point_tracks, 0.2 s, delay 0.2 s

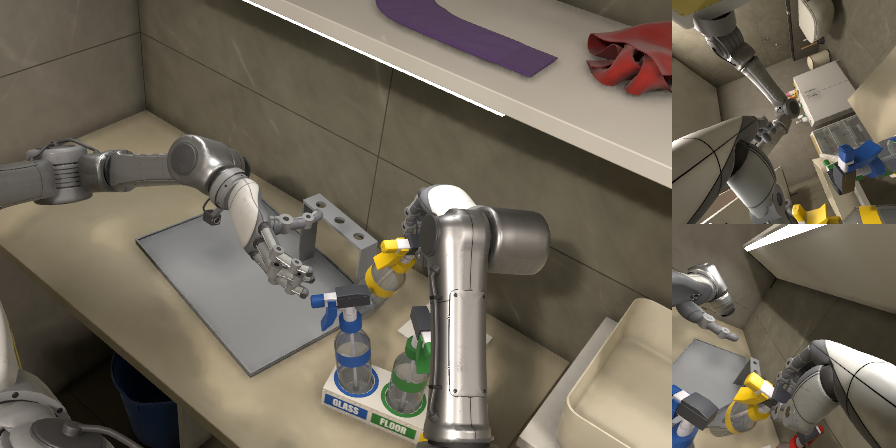R 121 24 1030, -22 48 85, -19 -88 44, 16, tips 15 31 134, 27 63 135, 7 63 135, -11 47 60. L -28 44 1004, 94 32 14, 6 -54 84, 104, tips 6 35 119, 22 -137 119, 6 -124 119, -12 -135 113. Base. Camera 976, 10 -77 -63
0: (445.9, 197.7, 0.928)
1: (420.2, 250.0, 1.022)
2: (414.3, 228.3, 1.038)
3: (0.015, 0.031, 0.134)
4: (0.027, 0.063, 0.135)
5: (0.007, 0.063, 0.135)
6: (-0.011, 0.047, 0.060)
10: (235.9, 226.4, 0.987)
11: (319.0, 229.9, 1.056)
12: (312.2, 279.4, 0.952)
13: (0.006, 0.035, 0.119)
14: (0.022, -0.137, 0.119)
15: (0.006, -0.124, 0.119)
16: (-0.012, -0.135, 0.113)
base: (0.000, 0.000, 0.000)

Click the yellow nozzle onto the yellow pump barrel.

0: (446.1, 197.7, 0.928)
1: (419.1, 245.4, 1.025)
2: (415.6, 232.5, 1.035)
3: (0.023, 0.081, 0.108)
4: (0.021, 0.038, 0.123)
5: (0.005, 0.040, 0.122)
6: (-0.011, 0.046, 0.060)
10: (235.9, 226.4, 0.987)
11: (318.2, 235.1, 1.044)
12: (313.0, 273.1, 0.964)
13: (0.008, 0.011, 0.132)
14: (0.016, -0.113, 0.134)
15: (0.007, -0.047, 0.084)
16: (-0.012, -0.044, 0.075)
